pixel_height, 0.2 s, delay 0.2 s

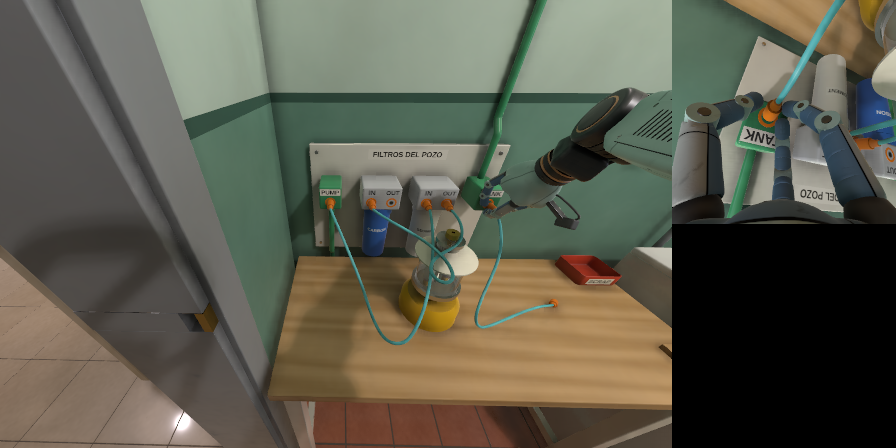R 364 269 457, -6 82 57, -99 -11 6, 22, tips 0 -33 146, 7 2 148, -15 6 148. Base. Camera 523, 0 57 82, 100 0 0

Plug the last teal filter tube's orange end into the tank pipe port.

R492212249490496488497t500499500i501502499m506500498 B500500500
